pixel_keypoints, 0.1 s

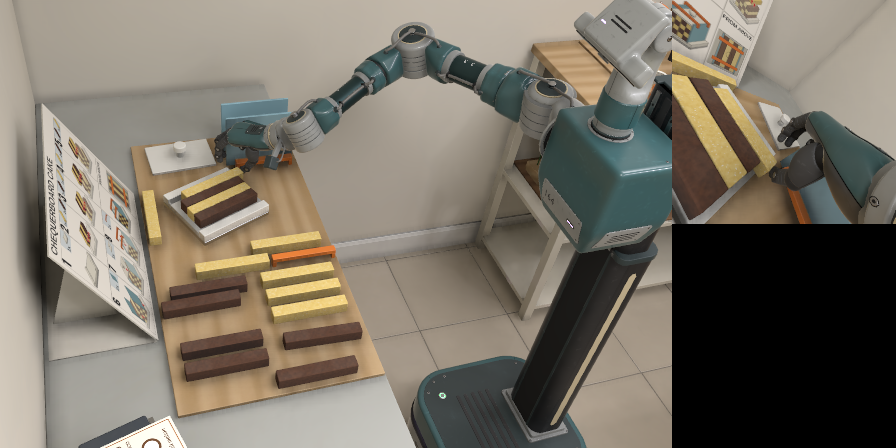R -235 -141 1674, -38 51 77, -85 -53 -6, 40, tips 15 20 125, 24 74 125, 7 75 126, -10 40 66, -21 39 60. Base. Camera 1128, 10 -72 -68

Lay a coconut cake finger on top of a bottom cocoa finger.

R409359499404418497384399498t500500500i500500500m500500500r500500500l500500500 B500500500
